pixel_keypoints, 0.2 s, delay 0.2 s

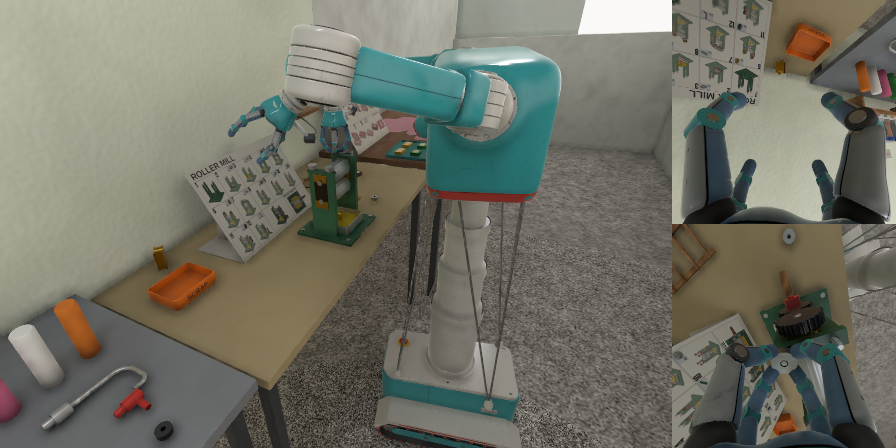R -2 -246 1189, 5 87 49, -5 50 -87, 21, tips 0 -18 122, 18 0 122, 0 17 122, -16 0 122. L -196 -196 853, -73 55 40, 41 82 -39, 103, tips 0 59 123, 59 0 123, 0 -58 124, -59 0 123. Base. Camera 619, -6 -87 -49

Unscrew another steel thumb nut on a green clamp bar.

R497330500496385491501387508t500508496i487500494m500487493r512500494 L450323500426406498408345502t500500500i500500500m500500500r500500500
